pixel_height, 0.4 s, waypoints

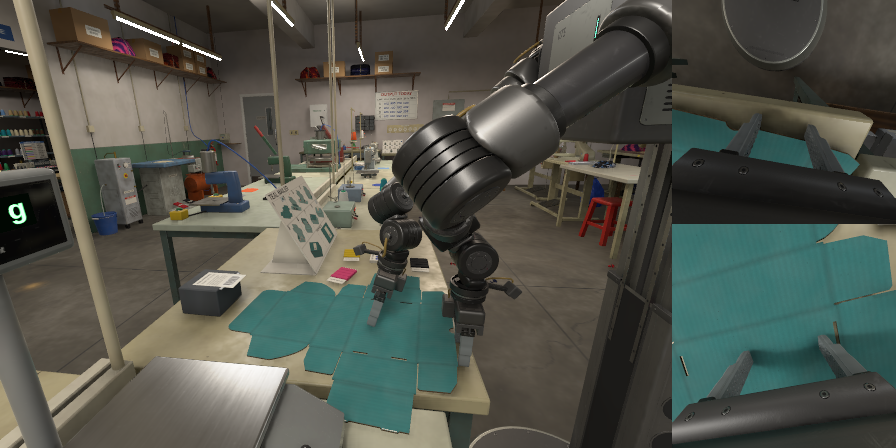R 87 437 717, -26 96 7, 27 0 96, 92. L 246 439 567, 0 100 3, -24 3 -97, 61. Base. Camera 454, -1 28 96, 100 3 0

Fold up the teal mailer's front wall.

R376312007501500498501 L458347016504502501499 B500500500
